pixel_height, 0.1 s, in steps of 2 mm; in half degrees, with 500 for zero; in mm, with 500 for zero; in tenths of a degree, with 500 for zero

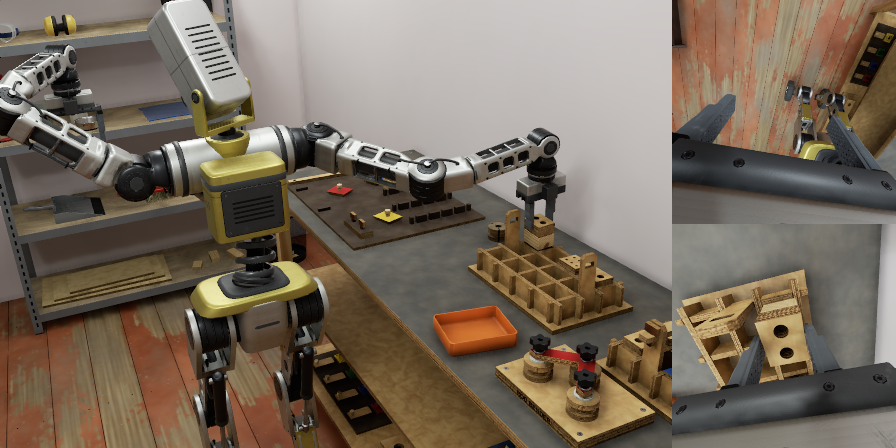R 467 732 1602, 5 99 9, 92 -8 38, 47. L -676 492 1698, 0 100 0, 92 0 40, 110. Base. Camera 1713, -2 41 91, 100 6 0

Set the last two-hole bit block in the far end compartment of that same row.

R538221489499500501490 L077140610 B500500500
